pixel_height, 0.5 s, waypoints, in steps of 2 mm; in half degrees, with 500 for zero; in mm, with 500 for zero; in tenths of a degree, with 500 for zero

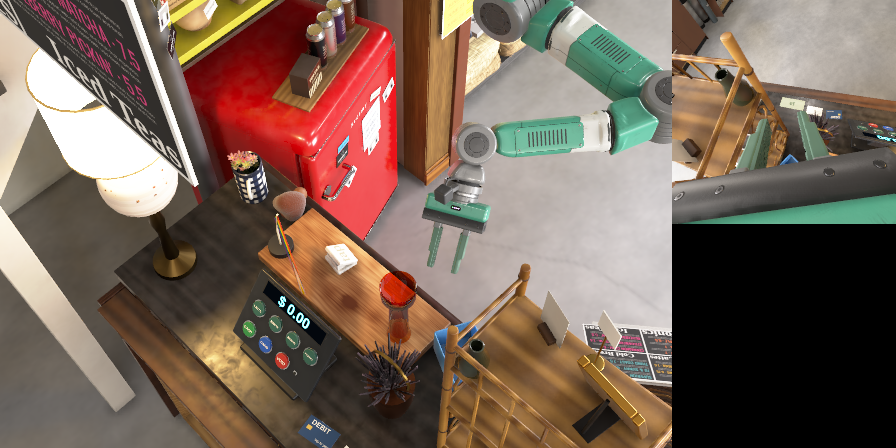R 103 1318 772, -26 66 -70, -94 0 35, 34. Base. Camera 2783, -6 83 55, 100 7 0

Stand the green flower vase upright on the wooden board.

R499289760504521499500 B500500500
